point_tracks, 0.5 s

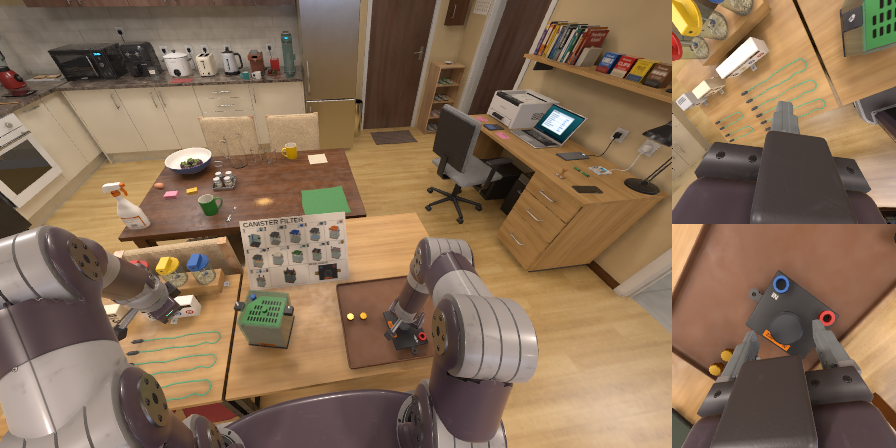R 240 327 879, 18 48 86, 83 39 -40, 78. L -442 234 683, -18 52 83, 80 57 -19, 0. Base. Camera 1693, 0 -72 -69
0: (406.0, 311.0, 0.776)
1: (391.1, 309.8, 0.898)
2: (417.6, 324.9, 0.860)
10: (152.5, 297.4, 0.583)
11: (173.7, 312.1, 0.681)
12: (168.7, 307.4, 0.685)
base: (0.000, 0.000, 0.000)

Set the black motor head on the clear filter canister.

0: (404.4, 317.1, 0.805)
1: (390.3, 315.3, 0.927)
2: (416.0, 329.8, 0.888)
10: (152.3, 297.4, 0.583)
11: (173.7, 312.2, 0.681)
12: (168.7, 307.5, 0.684)
